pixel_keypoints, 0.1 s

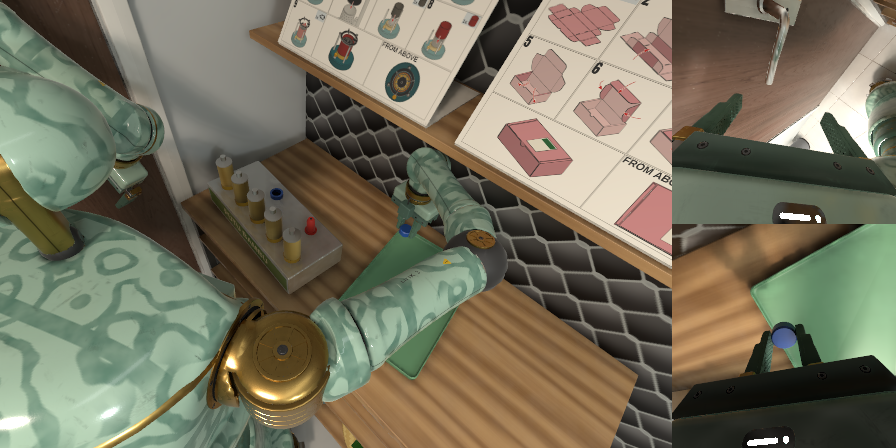R 185 12 904, -7 65 76, 64 61 -46, 32. L -456 -91 672, -68 27 68, 55 81 23, 110. Base. Camera 772, 8 -64 -76

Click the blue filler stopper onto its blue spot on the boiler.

R558448497546494489551502505 L281392500 B500500500
